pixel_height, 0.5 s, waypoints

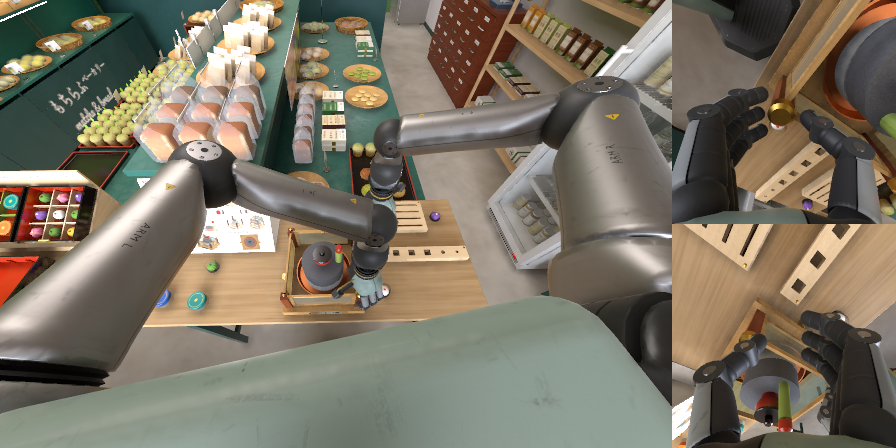R 124 598 392, 4 100 -1, 67 -3 -75, 37, tips 0 -28 145, 23 26 146, 0 27 147, -23 26 147. L 71 645 194, 0 100 -6, -52 5 85, 37, tips 0 27 144, 23 -25 146, 0 -28 147, -23 -25 147. Base. Camera 805, 0 83 55, 100 0 0

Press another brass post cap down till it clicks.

R374224207500500500499t500500500i500500500m500500500r500500500 L365295179500500500498t500501500i500500500m500503499r500499500 B500500500
